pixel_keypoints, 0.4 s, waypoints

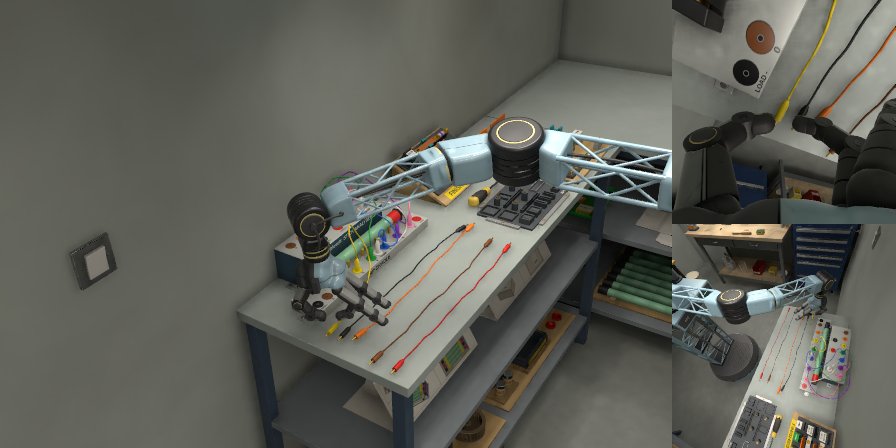R -10 217 1674, 17 84 51, 97 -6 -23, 21, tips 0 -23 158, 30 125 157, 0 21 160, -30 125 157. Base. Camera 1099, -7 -85 -52

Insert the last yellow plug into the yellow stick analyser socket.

R485590511488652510501652510t500500500i500500500m500501500r500500500 B500500500
